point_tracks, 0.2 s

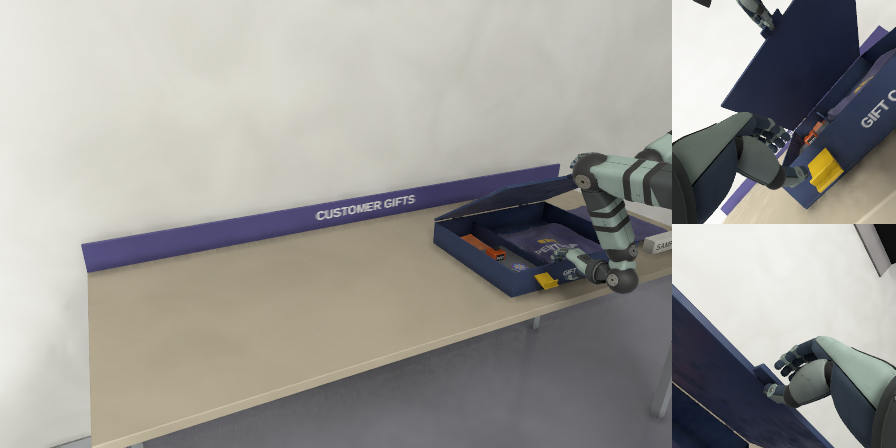R 728 -160 1541, -33 24 91, -23 -96 18, 22, tips 12 22 105, 18 56 105, 3 56 105, -11 57 102. L 650 125 1449, -24 43 87, 28 89 -36, 40, tips 13 -13 104, 17 -65 105, 3 -65 105, -10 -66 102. Base. Camera 813, -1 -92 -40
0: (607.6, 155.7, 1.431)
1: (577.4, 176.6, 1.537)
2: (573.2, 163.7, 1.545)
3: (0.012, 0.022, 0.105)
4: (0.018, 0.056, 0.105)
5: (0.003, 0.056, 0.105)
6: (-0.011, 0.057, 0.102)
10: (591.6, 250.8, 1.345)
11: (567.5, 276.7, 1.438)
12: (558.3, 257.4, 1.460)
13: (0.013, -0.013, 0.104)
14: (0.017, -0.065, 0.105)
15: (0.003, -0.065, 0.105)
16: (-0.010, -0.066, 0.102)
base: (0.000, 0.000, 0.000)

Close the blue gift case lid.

0: (611.0, 166.4, 1.425)
1: (579.9, 185.2, 1.533)
2: (576.2, 173.2, 1.538)
3: (0.012, 0.026, 0.104)
6: (-0.010, 0.056, 0.102)
10: (591.6, 254.4, 1.347)
11: (566.9, 279.0, 1.443)
12: (558.0, 259.7, 1.463)
14: (0.017, -0.066, 0.105)
